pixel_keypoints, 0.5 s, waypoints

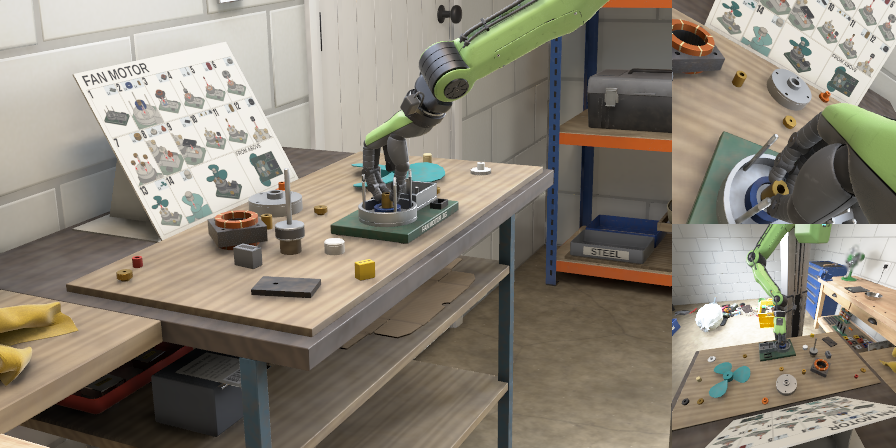R 82 -50 1603, 4 96 29, -72 -17 67, 9, tips 15 35 125, 24 60 125, 6 58 125, -10 43 55. Base. Camera 491, -4 -96 -29

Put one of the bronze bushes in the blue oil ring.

R549341501556454502546451499t503516495i498490497m500494498r500500500 B500500500
